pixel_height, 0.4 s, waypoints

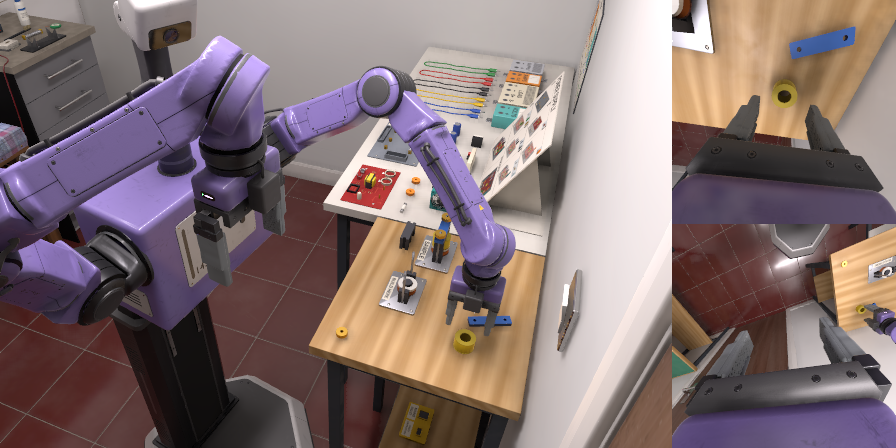R -108 450 498, 0 100 0, 52 0 86, 94. L 262 863 730, -1 100 0, 93 1 -37, 65. Base. Camera 941, 0 64 77, 100 0 0

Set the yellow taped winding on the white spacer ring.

R247245491 L464339021499500499500 B500500500
